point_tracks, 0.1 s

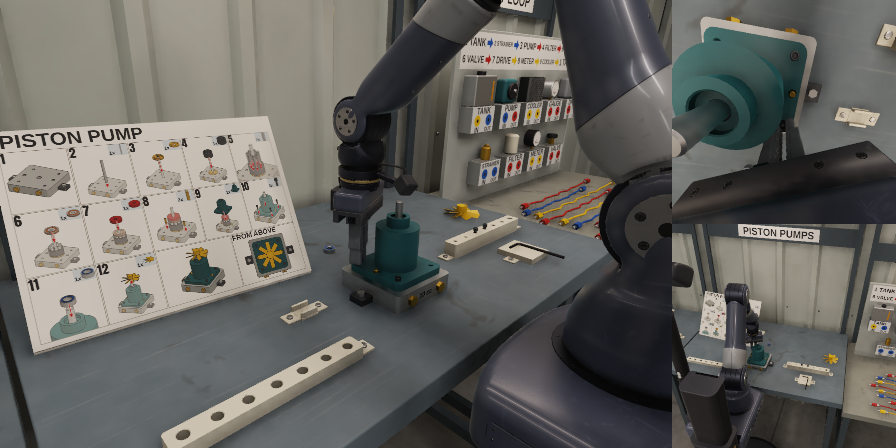R 37 52 723, -1 94 34, -39 31 -87, 9. Base. Camera 352, 1 -94 -34
0: (358.9, 185.0, 0.682)
1: (359.7, 250.9, 0.735)
2: (353.9, 257.2, 0.711)
base: (0.000, 0.000, 0.000)

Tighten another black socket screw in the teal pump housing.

0: (359.5, 184.5, 0.683)
1: (366.1, 249.9, 0.738)
2: (348.3, 257.0, 0.710)
